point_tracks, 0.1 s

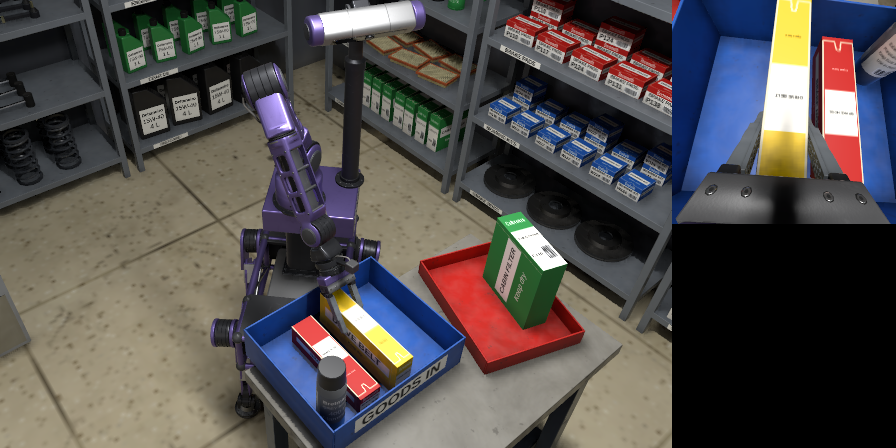R 41 238 1565, 34 91 22, -78 40 -48, 50. Camera 1306, 2 -74 -67
0: (334.9, 276.9, 1.539)
1: (362.7, 314.4, 1.581)
2: (340.7, 328.2, 1.548)

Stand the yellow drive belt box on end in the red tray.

0: (334.9, 276.8, 1.539)
1: (361.0, 315.4, 1.579)
2: (342.4, 327.0, 1.550)
